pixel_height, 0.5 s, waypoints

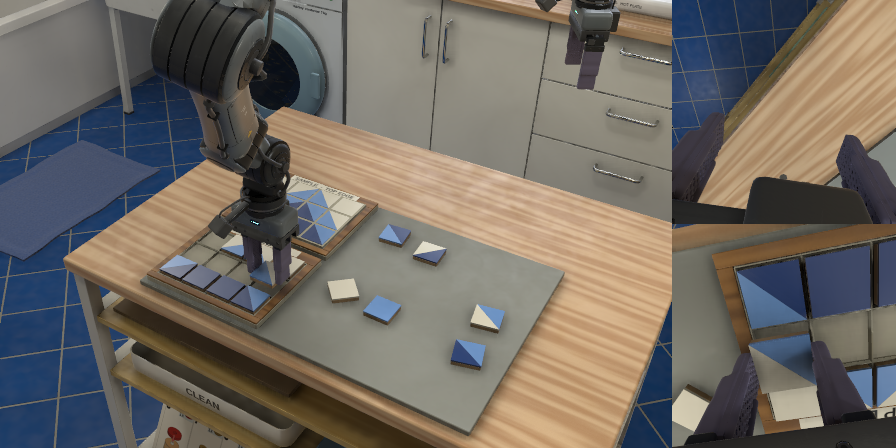R -109 791 962, 0 100 0, -85 0 52, 44. L 442 596 1292, 0 100 0, -4 0 -100, 94. Base. Camera 849, 0 59 81, 100 0 0

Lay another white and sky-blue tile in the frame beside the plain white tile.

R267270052500501500495 L579069253 B500500500
